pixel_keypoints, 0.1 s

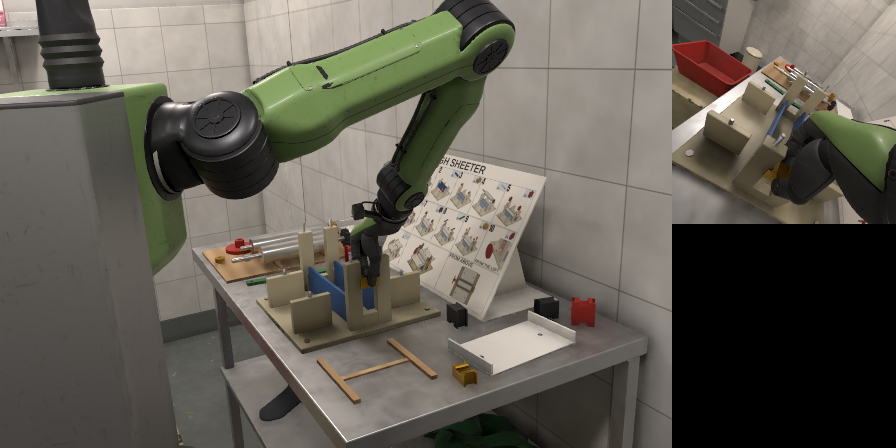R 59 99 1142, 3 96 27, -40 -24 88, 18, tips 15 30 124, 20 63 125, 4 64 125, -13 61 122. Base. Camera 533, -6 -96 -28

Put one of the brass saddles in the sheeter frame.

R530501505533596511528590500t502515495i500488496m500493498r500495499 B500500500
